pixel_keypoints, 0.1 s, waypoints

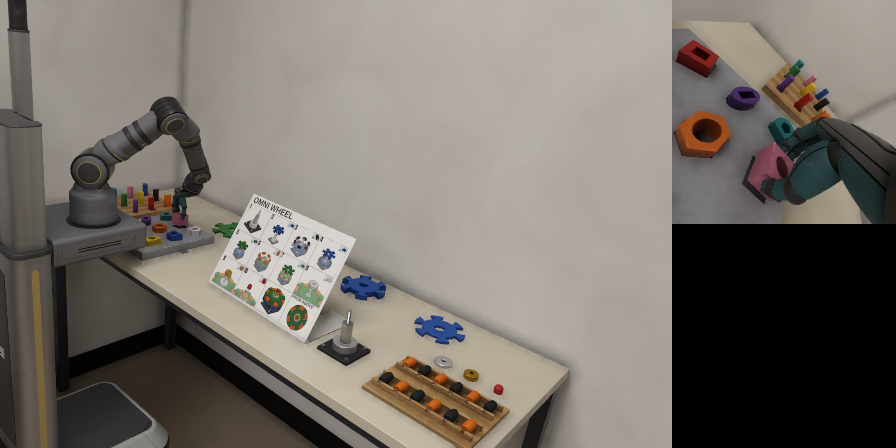R -559 -31 2060, -12 94 33, -66 -33 68, 30, tips 13 18 104, 17 61 105, 3 61 105. Base. Camera 1597, 13 -93 -33

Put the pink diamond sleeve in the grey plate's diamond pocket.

R346439501346489503342484498t502521494i499486496m500492498 B500501500
